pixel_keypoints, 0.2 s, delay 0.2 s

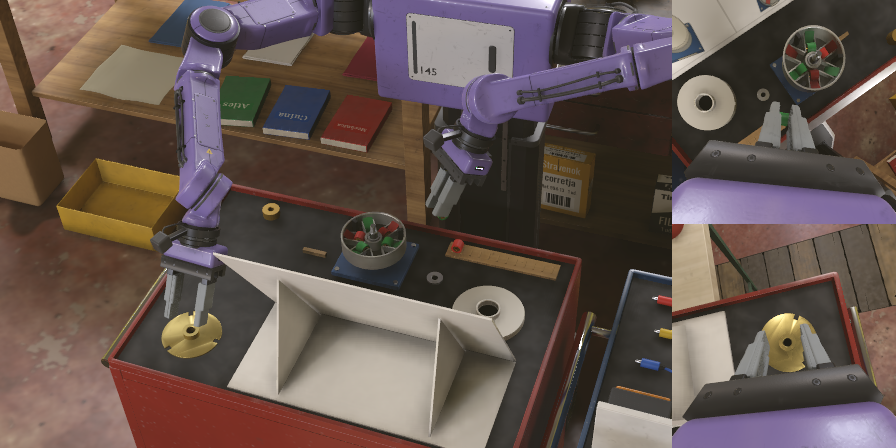R -246 147 1838, -16 96 21, -91 -23 35, 45. L 173 -32 1882, -35 80 48, -40 -60 70, 14. Base. Camera 1403, -8 -72 -69

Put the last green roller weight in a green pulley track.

R361528500 L576361514555460499570466505 B500500500
